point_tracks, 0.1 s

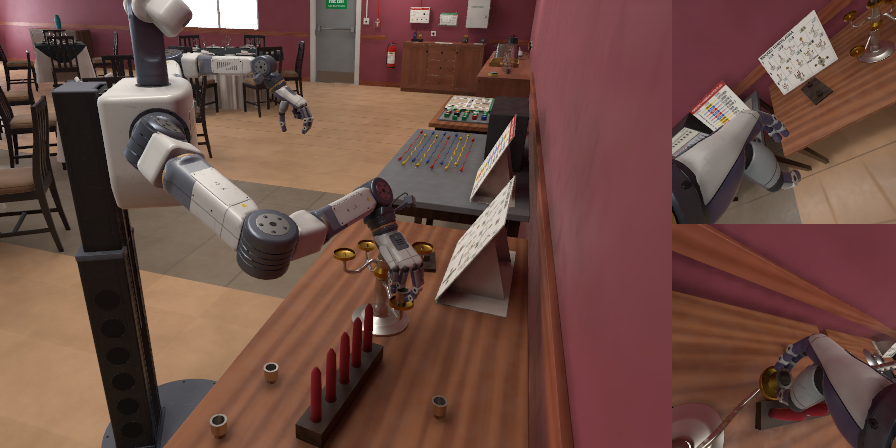R 152 149 1141, -1 92 40, 60 32 -73, 22, tips 5 26 123, 25 61 125, 7 66 125, -10 42 56, -22 42 51. L -139 -319 1715, -2 92 40, -97 -11 21, 55, tips 15 -12 125, 24 -82 125, 6 -82 126, -10 -40 66, -21 -39 59. Base. Camera 769, 2 -92 -40
0: (406.8, 241.3, 1.094)
1: (396.8, 286.1, 1.157)
2: (409.9, 294.0, 1.126)
3: (0.005, 0.026, 0.123)
4: (0.025, 0.061, 0.125)
5: (0.007, 0.066, 0.125)
6: (-0.010, 0.042, 0.056)
7: (-0.022, 0.042, 0.051)
10: (292.7, 91.1, 1.666)
11: (282.7, 126.9, 1.722)
12: (304.2, 128.4, 1.707)
13: (0.015, -0.012, 0.125)
14: (0.024, -0.082, 0.125)
15: (0.006, -0.082, 0.126)
16: (-0.010, -0.040, 0.066)
17: (-0.021, -0.039, 0.059)
base: (0.000, 0.000, 0.000)

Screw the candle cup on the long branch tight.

0: (406.6, 241.6, 1.093)
1: (395.2, 285.5, 1.159)
2: (410.9, 295.2, 1.122)
3: (0.006, 0.020, 0.123)
4: (0.025, 0.068, 0.125)
5: (0.008, 0.073, 0.125)
6: (-0.010, 0.041, 0.057)
10: (292.6, 91.0, 1.666)
11: (282.5, 126.8, 1.722)
12: (304.0, 128.3, 1.706)
17: (-0.022, -0.039, 0.059)
